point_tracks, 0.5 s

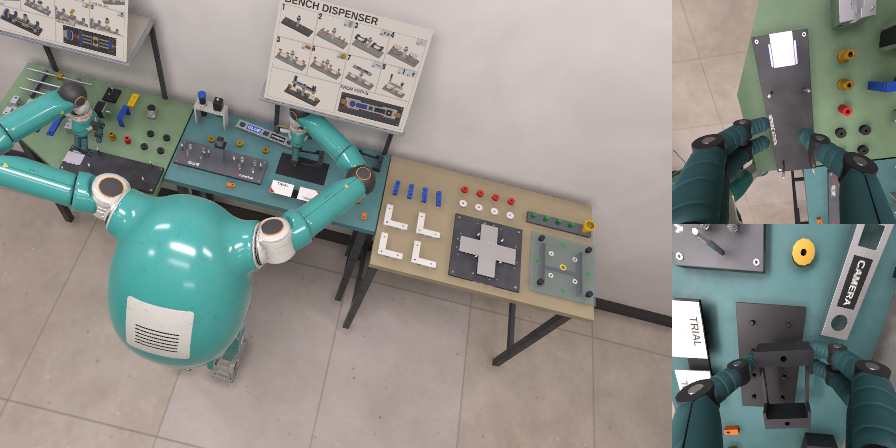R -139 -244 1959, -13 47 87, 9 -87 48, 53, tips 0 -35 145, 12 35 146, -12 35 146. L -757 -248 1758, -13 47 87, 39 -79 48, 30, tips 0 24 146, 12 -23 146, -12 -23 146. Base. Camera 2462, 13 -47 -87
0: (297.6, 131.9, 1.855)
1: (293.8, 161.5, 1.942)
2: (296.4, 144.5, 1.977)
3: (0.000, -0.035, 0.145)
4: (0.012, 0.035, 0.146)
5: (-0.012, 0.035, 0.146)
10: (82.9, 119.5, 1.653)
11: (97.7, 138.0, 1.770)
12: (88.2, 149.5, 1.746)
13: (0.000, 0.024, 0.146)
14: (0.012, -0.023, 0.146)
15: (-0.012, -0.023, 0.146)
base: (0.000, 0.000, 0.000)

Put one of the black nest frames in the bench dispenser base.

0: (258.5, 143.1, 1.775)
1: (257.0, 171.9, 1.865)
2: (259.6, 157.5, 1.893)
3: (0.000, -0.012, 0.139)
4: (0.012, 0.017, 0.142)
5: (-0.012, 0.017, 0.143)
10: (83.0, 119.5, 1.653)
11: (97.7, 138.0, 1.770)
12: (88.3, 149.5, 1.746)
